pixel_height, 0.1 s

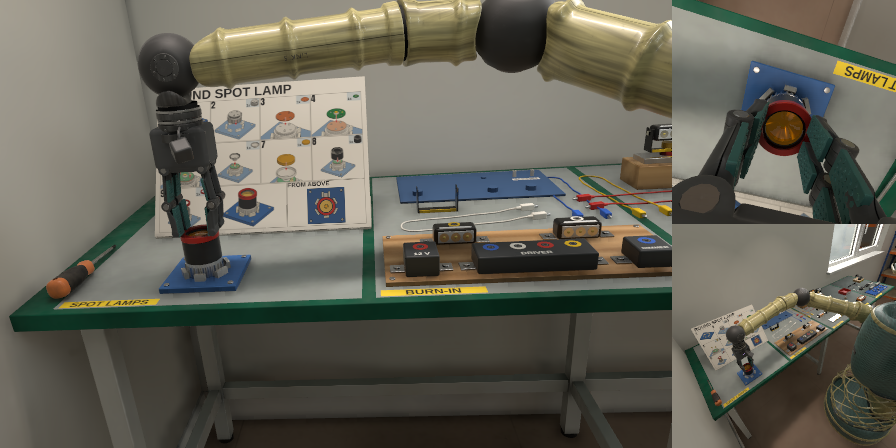R -234 270 769, 0 100 0, -100 0 7, 43. Base. Camera 367, -3 35 93, 100 7 0

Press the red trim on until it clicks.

R198227085500500500500 B500500500
